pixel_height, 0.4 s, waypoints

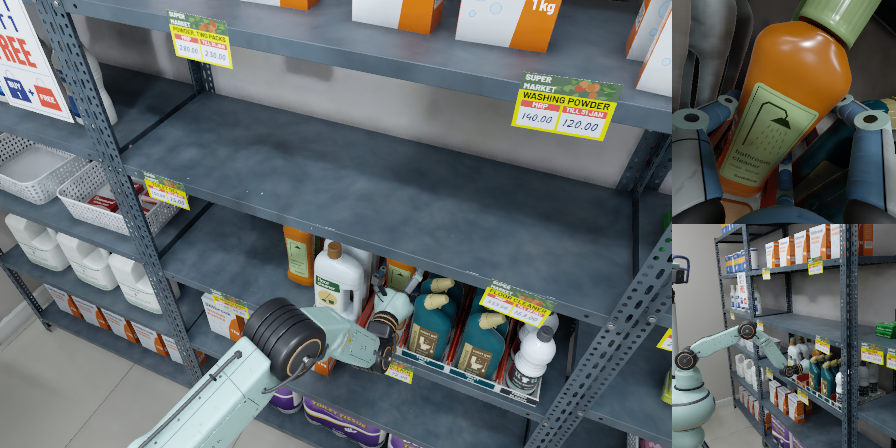R 178 932 798, 41 0 91, 91 3 -41, 93, tips 0 -58 148, 43 28 147, -46 29 147. Base. Camera 1071, 0 69 72, 100 0 0

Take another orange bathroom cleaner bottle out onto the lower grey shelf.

R407272143500501500485t500516497i498494499m505492499 B500500500
